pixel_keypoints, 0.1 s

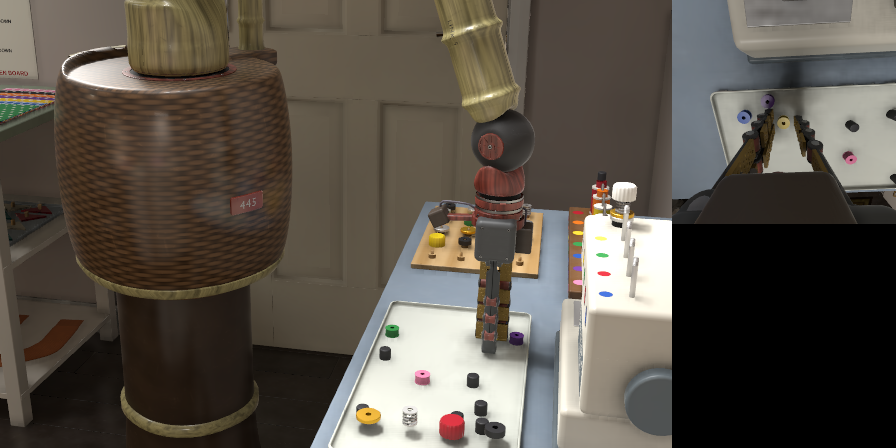R 217 152 1289, 0 94 33, -24 32 -92, 32. Base. Camera 608, -1 -94 -34

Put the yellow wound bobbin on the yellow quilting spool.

R657540500653650496651668505 B500500500
